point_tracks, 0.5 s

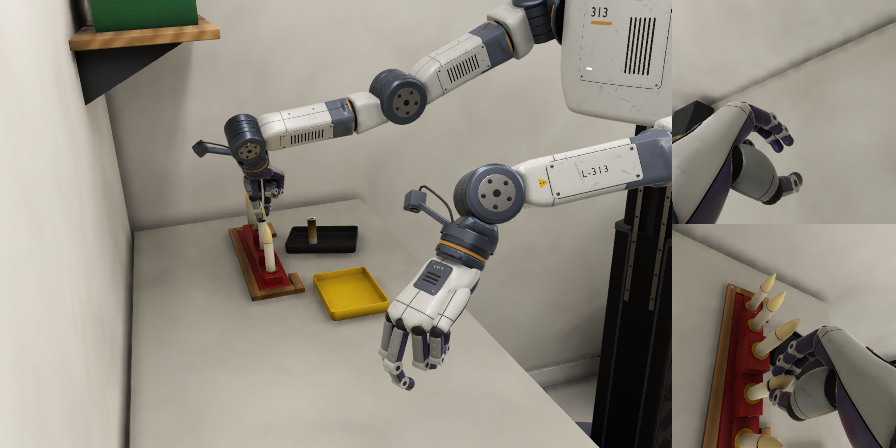R -165 -26 1415, 5 92 38, 16 -38 91, 11, tips 14 34 124, 24 60 125, 6 60 125, -10 43 56, -22 41 51. L 98 172 775, 5 93 37, 77 -28 57, 32, tips 15 -23 125, 24 -70 125, 6 -71 126, -10 -40 66, -22 -39 60. Base. Camera 648, -5 -92 -38
0: (254.6, 158.5, 1.369)
1: (257.9, 213.6, 1.401)
2: (261.6, 208.4, 1.429)
3: (0.014, 0.034, 0.124)
4: (0.024, 0.060, 0.125)
5: (0.006, 0.060, 0.125)
6: (-0.010, 0.043, 0.056)
7: (-0.022, 0.041, 0.051)
10: (415.6, 276.9, 0.730)
11: (431.2, 357.4, 0.790)
12: (400.8, 374.9, 0.760)
13: (0.015, -0.023, 0.125)
14: (0.024, -0.070, 0.125)
15: (0.006, -0.071, 0.126)
16: (-0.010, -0.040, 0.066)
17: (-0.022, -0.039, 0.060)
base: (0.000, 0.000, 0.000)

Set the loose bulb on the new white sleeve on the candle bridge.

0: (254.2, 158.9, 1.369)
1: (259.9, 214.5, 1.396)
2: (259.3, 208.2, 1.433)
3: (0.014, 0.030, 0.124)
4: (0.023, 0.064, 0.125)
5: (0.006, 0.064, 0.125)
7: (-0.021, 0.041, 0.052)
10: (415.3, 277.3, 0.730)
11: (431.0, 357.7, 0.790)
12: (400.6, 375.4, 0.760)
13: (0.015, -0.023, 0.124)
14: (0.023, -0.071, 0.125)
15: (0.006, -0.072, 0.125)
17: (-0.021, -0.039, 0.059)
